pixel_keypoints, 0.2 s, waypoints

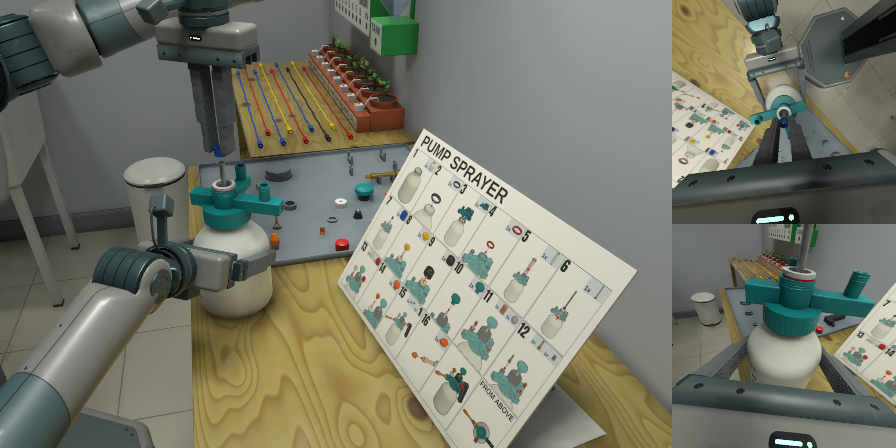R -166 44 905, 28 -8 96, 95 16 -26, 117. L -167 -115 806, 1 86 51, -92 -19 33, 16. Base. Camera 593, 0 -86 -51

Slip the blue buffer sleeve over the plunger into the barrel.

R358556500362529499433549502 L374258502375380501393386503 B500500500
